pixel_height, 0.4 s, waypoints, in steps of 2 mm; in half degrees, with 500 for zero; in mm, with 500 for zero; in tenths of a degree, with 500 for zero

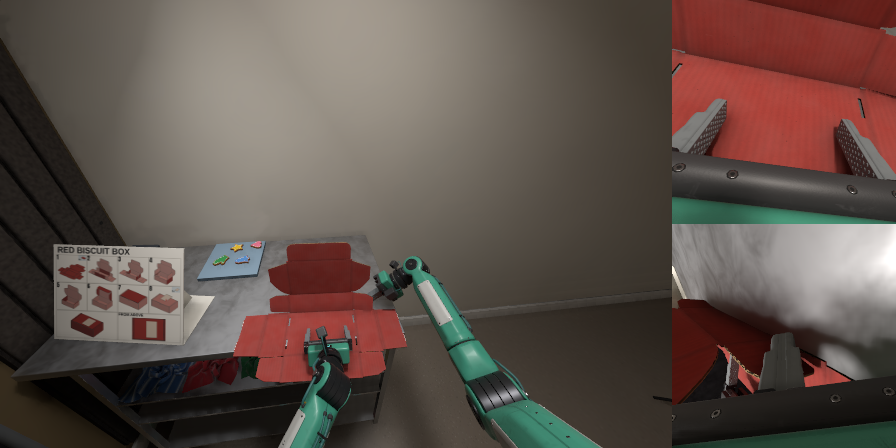R 110 656 549, -76 64 -7, 64 77 6, 0. L -28 669 432, -8 42 90, 100 0 9, 108. Base. Camera 1545, 0 52 85, 100 0 0

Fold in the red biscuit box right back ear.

R363306451499533500500 L326335428494500501500 B500500500
